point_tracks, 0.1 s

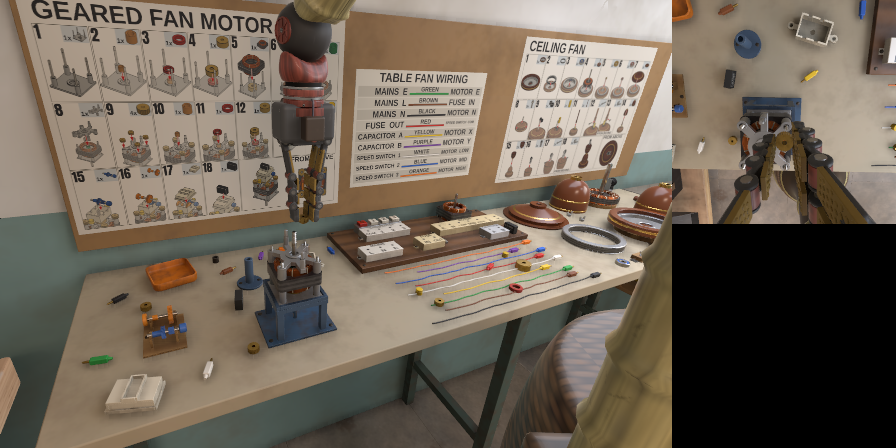R -58 -27 654, -4 91 40, 88 -16 44, 17. Camera 459, 4 -91 -41
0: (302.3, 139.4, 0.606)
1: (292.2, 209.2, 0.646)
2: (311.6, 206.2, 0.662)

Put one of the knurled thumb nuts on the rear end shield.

0: (303.2, 142.7, 0.609)
1: (297.8, 211.4, 0.652)
2: (308.0, 209.6, 0.662)
